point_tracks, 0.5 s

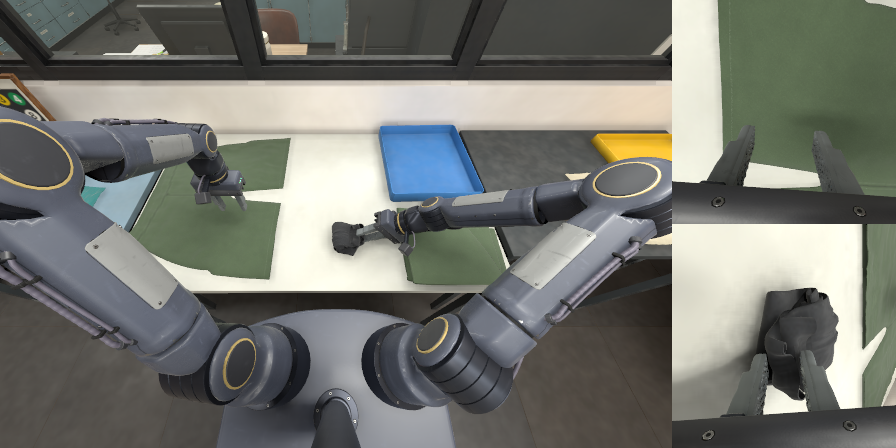R 87 34 743, -74 27 62, -66 -48 -58, 28. L -292 -51 681, 0 53 85, -100 -1 0, 50. Base. Head 0 58. Camera 1474, 0 -53 -85
0: (398.1, 223.9, 0.668)
1: (367.7, 237.6, 0.757)
2: (358.5, 230.6, 0.729)
10: (214.1, 175.4, 0.580)
11: (219.6, 204.9, 0.681)
12: (244.3, 205.1, 0.681)
base: (0.000, 0.000, 0.000)
head: (-0.001, 1.011)

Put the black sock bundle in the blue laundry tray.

0: (403.0, 214.8, 0.632)
1: (378.1, 234.5, 0.734)
2: (361.0, 224.7, 0.698)
10: (214.1, 175.4, 0.579)
11: (219.7, 204.9, 0.681)
12: (244.5, 205.0, 0.681)
head: (-0.002, 1.011)
